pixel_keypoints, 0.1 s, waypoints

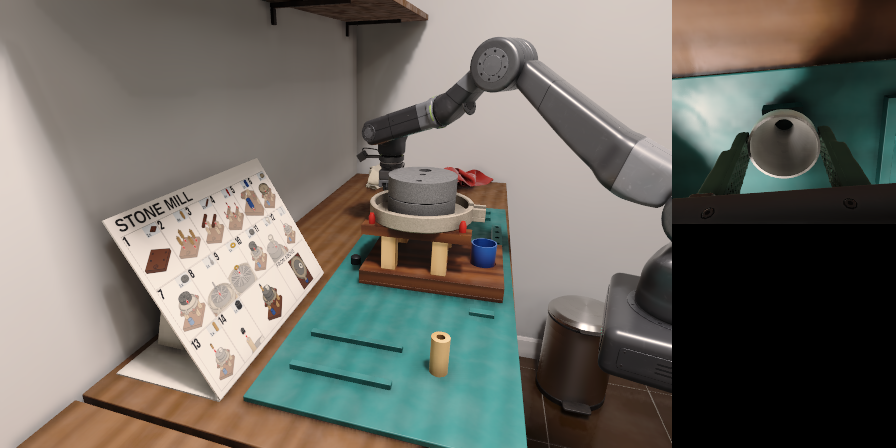R 157 -49 1248, 2 94 35, 32 -34 89, 57. Camera 1258, -2 -94 -35

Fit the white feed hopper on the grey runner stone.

R554413498550478503555467496
